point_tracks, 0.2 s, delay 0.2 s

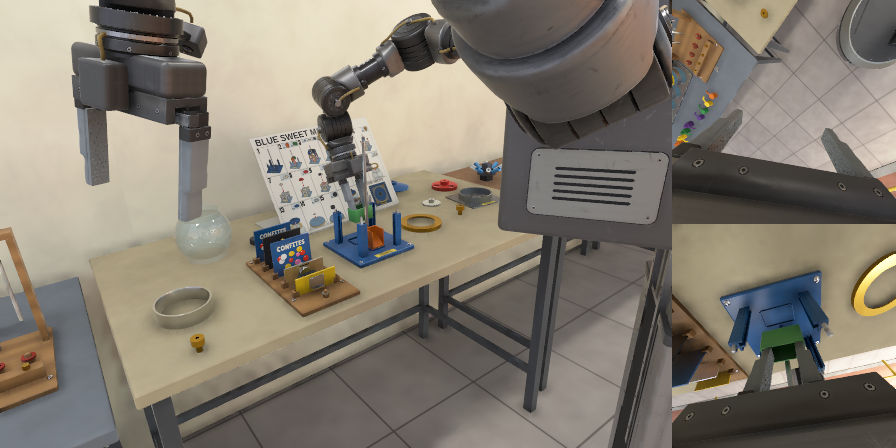R 58 -49 1145, 29 95 7, 83 -29 47, 31. L -183 -34 422, -15 91 38, 88 30 -37, 110. Base. Camera 497, -7 -92 -37
0: (344.1, 158.4, 1.137)
1: (349.7, 206.5, 1.134)
2: (365.8, 201.1, 1.157)
10: (137.6, 51.7, 0.376)
11: (193.2, 206.5, 0.398)
12: (93.0, 169.5, 0.446)
base: (0.000, 0.000, 0.000)

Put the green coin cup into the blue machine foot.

0: (345.4, 176.8, 1.154)
1: (350.3, 224.4, 1.151)
2: (367.1, 218.3, 1.176)
10: (138.0, 51.5, 0.376)
11: (193.5, 206.3, 0.398)
12: (93.3, 169.3, 0.446)
